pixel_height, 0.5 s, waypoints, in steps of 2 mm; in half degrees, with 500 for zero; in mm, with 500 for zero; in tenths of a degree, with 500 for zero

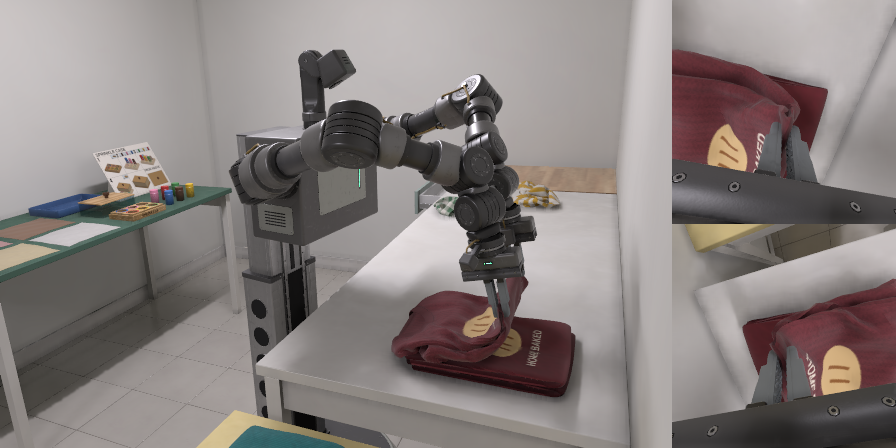R 302 489 1009, 20 97 -10, -88 22 42, 7. L 395 489 1208, 20 97 -10, 88 -23 -42, 8. Base. Camera 1495, -1 28 96, 100 5 0

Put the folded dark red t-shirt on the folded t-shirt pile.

R541345471500500500498 L552300472500500500498 B500500500
